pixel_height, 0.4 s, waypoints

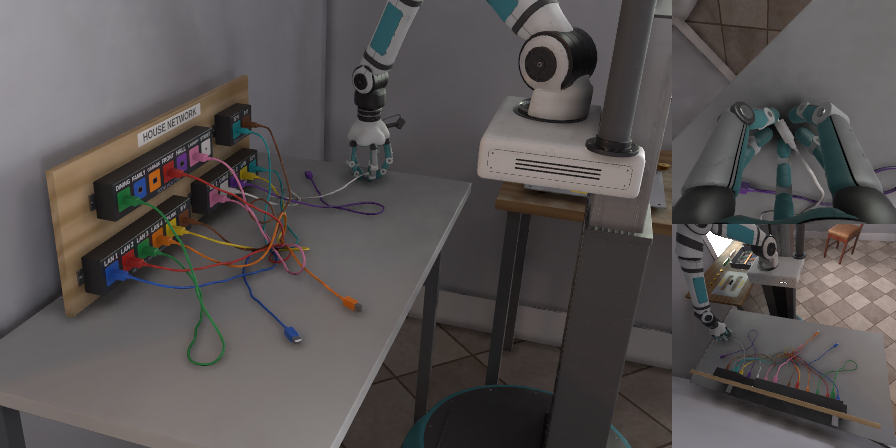R 100 691 1841, 2 100 5, -38 6 -92, 30, tips 0 -23 147, 22 -7 146, 13 19 146, -14 19 146, -22 -7 146. Base. Camera 707, 1 41 91, 100 -3 0

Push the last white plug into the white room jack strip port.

R367172015500500500493t500500500i495502500m498496500r503496500l505501500 B500500500
